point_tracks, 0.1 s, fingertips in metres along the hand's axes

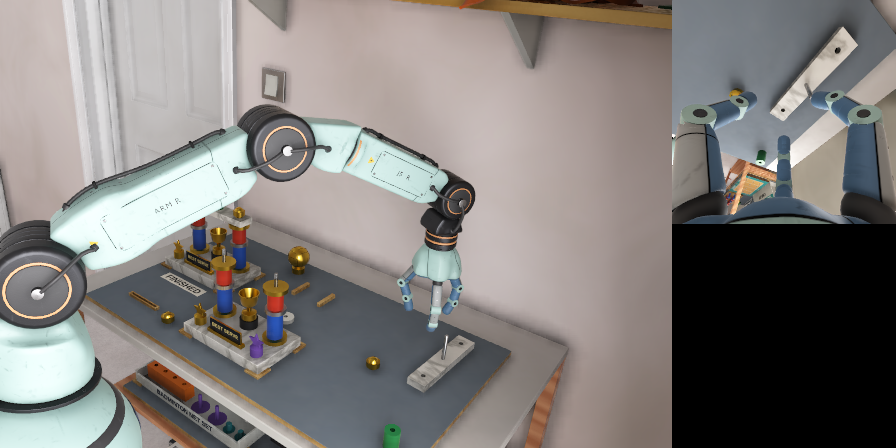R 184 174 1148, -7 91 41, 84 28 -47, 70, tips 0 -43 147, 37 22 147, -37 21 147. Base. Camera 754, 6 -91 -41
0: (436.7, 257.2, 1.099)
1: (407.8, 303.3, 1.169)
2: (449.1, 319.0, 1.127)
3 thumb: (0.000, -0.043, 0.147)
4 index: (0.037, 0.022, 0.147)
5 middle: (-0.037, 0.021, 0.147)
base: (0.000, 0.000, 0.000)

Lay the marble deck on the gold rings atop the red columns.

0: (453.1, 276.8, 1.109)
1: (424.7, 320.6, 1.182)
2: (464.8, 338.3, 1.134)
